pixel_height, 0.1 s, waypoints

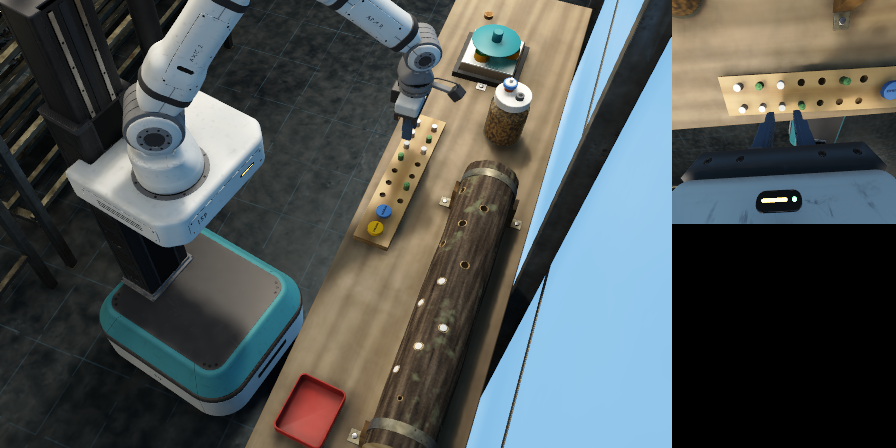R 163 1080 978, 0 100 0, -37 0 -93, 26. Base. Camera 1161, 0 83 56, 100 0 0

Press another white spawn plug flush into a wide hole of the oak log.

R408129073501500500500 B500500500
